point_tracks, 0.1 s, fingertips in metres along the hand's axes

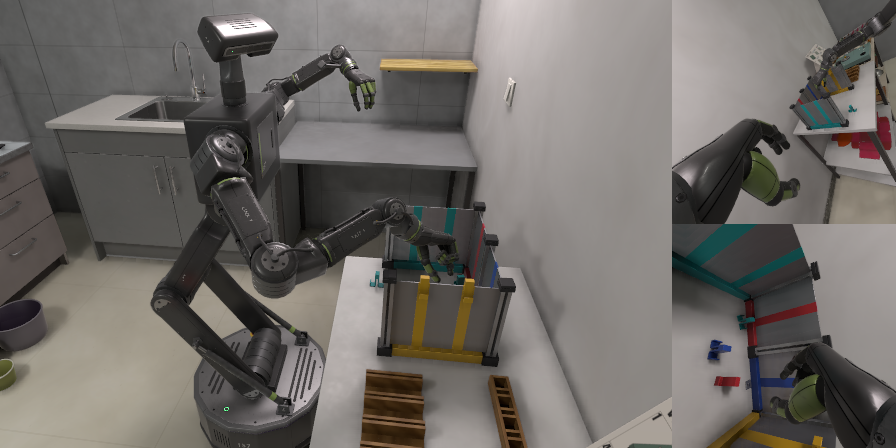R 263 123 1052, 34 94 9, 82 -34 46, 16, tips 15 25 125, 15 69 126, 6 43 74, -10 40 66, -21 39 60. L 97 -421 1536, 19 96 22, -51 -9 85, 44, tips 15 -17 124, 23 -76 125, 6 -76 125, -10 -40 66, -21 -39 60. Base. Camera 793, 0 -87 -50
0: (426.7, 227.3, 1.042)
1: (437.0, 276.0, 1.044)
2: (447.4, 270.1, 1.061)
3 thumb: (0.015, 0.025, 0.125)
4 index: (0.015, 0.069, 0.126)
5 middle: (0.006, 0.043, 0.074)
6 ring: (-0.010, 0.040, 0.066)
7 little: (-0.021, 0.039, 0.060)
10: (356.1, 70.8, 1.509)
11: (357.2, 106.7, 1.563)
12: (367.4, 104.2, 1.508)
13 thumb: (0.015, -0.017, 0.124)
14 index: (0.023, -0.076, 0.125)
15 middle: (0.006, -0.076, 0.125)
16 ring: (-0.010, -0.040, 0.066)
17 little: (-0.021, -0.039, 0.060)
base: (0.000, 0.000, 0.000)

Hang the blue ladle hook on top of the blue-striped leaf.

0: (419.9, 233.5, 1.073)
1: (434.3, 279.6, 1.075)
2: (442.5, 272.9, 1.096)
3 thumb: (0.015, 0.026, 0.124)
5 middle: (0.006, 0.044, 0.074)
10: (356.0, 70.8, 1.509)
11: (357.1, 106.7, 1.563)
12: (367.4, 104.2, 1.508)
13 thumb: (0.015, -0.016, 0.124)
16 ring: (-0.010, -0.040, 0.065)
